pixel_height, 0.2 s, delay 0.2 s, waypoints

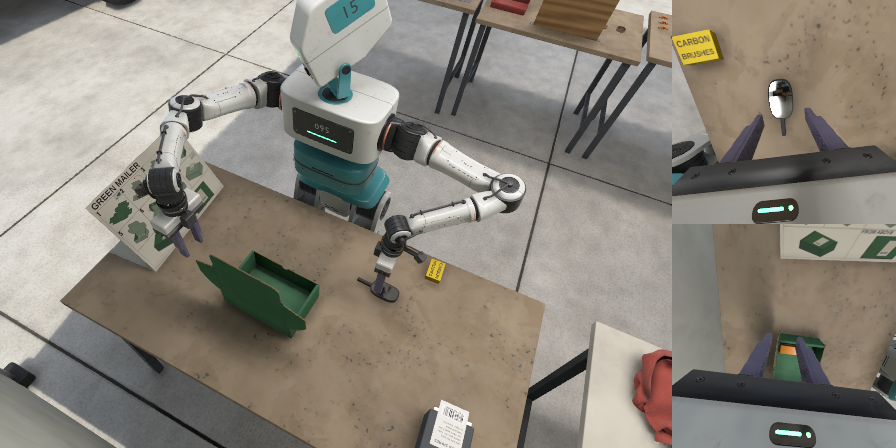R -359 958 633, 0 100 0, 49 0 87, 45. L 196 1128 638, -2 100 -1, -41 -2 -91, 76. Base. Camera 1220, 3 80 60, 100 -4 0

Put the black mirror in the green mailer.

R191244262 L389277088501505497500 B500500500
